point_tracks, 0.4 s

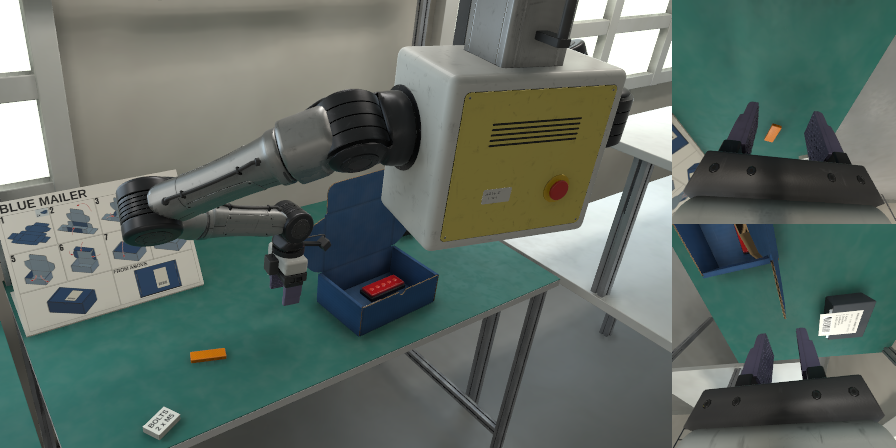R 222 -120 1603, -7 87 49, -62 -42 66, 31. L -114 147 1363, -11 88 46, 47 46 -75, 58. Base. Camera 1733, 7 -87 -49
0: (426.7, 133.5, 1.544)
1: (427.2, 180.5, 1.586)
2: (413.2, 173.2, 1.620)
10: (287.8, 242.6, 1.307)
11: (290.9, 299.2, 1.333)
12: (276.4, 280.2, 1.392)
base: (0.000, 0.000, 0.000)

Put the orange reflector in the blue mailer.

0: (426.8, 133.6, 1.544)
1: (427.3, 180.7, 1.586)
2: (413.4, 173.3, 1.620)
10: (247.3, 264.8, 1.284)
11: (250.8, 322.1, 1.310)
12: (241.5, 301.0, 1.373)
